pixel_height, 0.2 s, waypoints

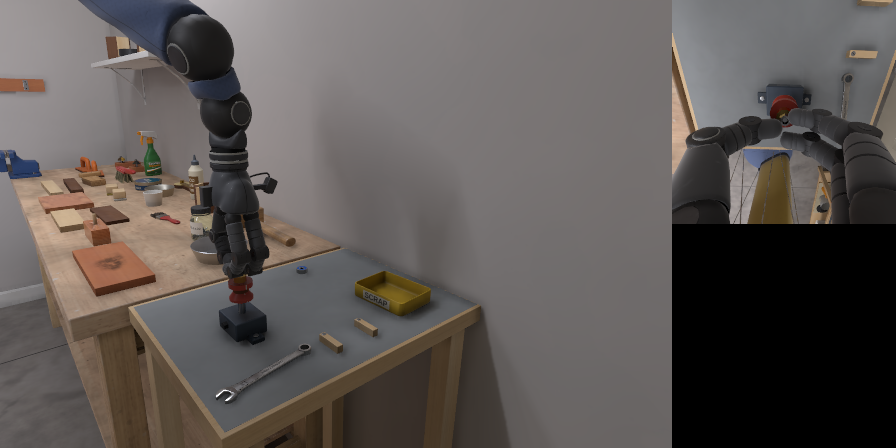R -169 291 670, 0 100 0, 61 0 -79, 1, tips 0 -14 159, 15 14 161, -15 7 158. Base. Camera 405, 0 29 96, 100 -1 0

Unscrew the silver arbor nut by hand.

R237272113501411501499t500505497i500492496m500501500 B500500500
